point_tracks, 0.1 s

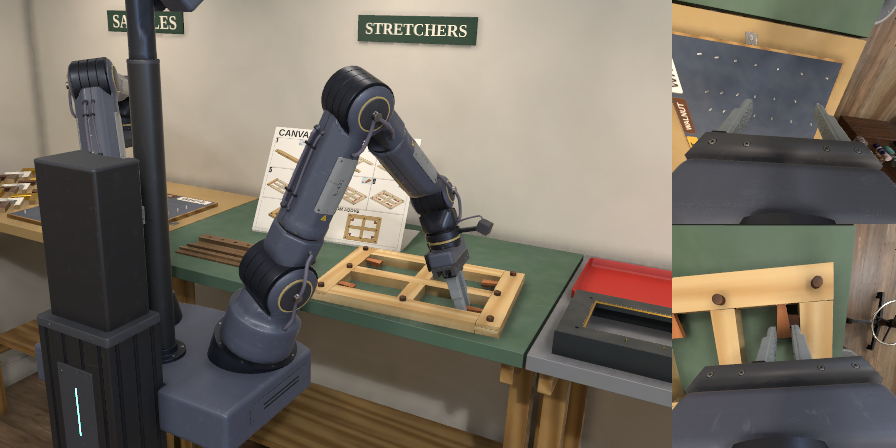R 250 156 1311, 29 95 14, -40 25 -88, 21. L -562 -136 1777, -2 95 30, -43 26 -86, 88. Base. Camera 560, 2 -95 -30
0: (445.1, 244.7, 1.295)
1: (463.4, 298.2, 1.329)
2: (458.6, 305.6, 1.293)
10: (122.4, 127.7, 1.741)
11: (111.2, 176.2, 1.730)
12: (139.7, 168.4, 1.824)
base: (0.000, 0.000, 0.000)

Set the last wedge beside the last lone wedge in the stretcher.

0: (450.4, 245.3, 1.291)
1: (468.6, 299.2, 1.324)
2: (464.2, 306.1, 1.290)
10: (122.4, 127.6, 1.741)
11: (111.2, 176.2, 1.730)
12: (139.7, 168.4, 1.824)
